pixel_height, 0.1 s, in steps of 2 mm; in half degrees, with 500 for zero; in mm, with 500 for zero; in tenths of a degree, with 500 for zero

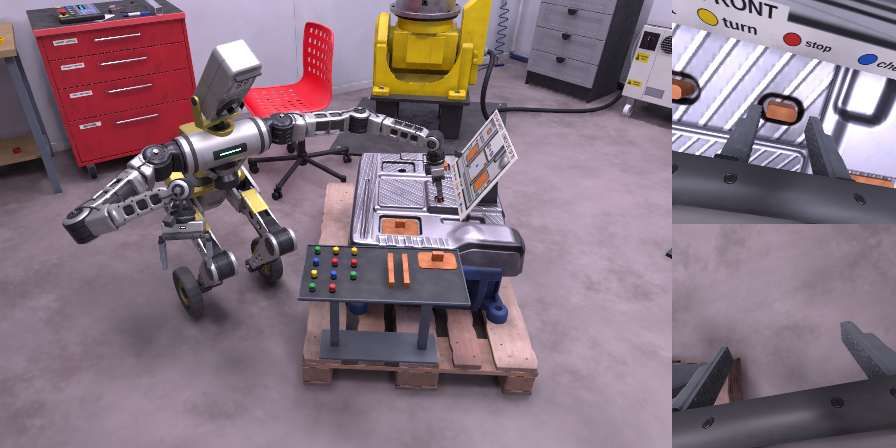R -417 892 1093, 4 89 -45, -100 0 -9, 110. L 390 998 1665, 20 98 -2, -9 0 -100, 45. Base. Camera 1505, 0 57 82, 100 1 0

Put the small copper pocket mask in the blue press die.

R186263307 L439185269500500497496 B500500500
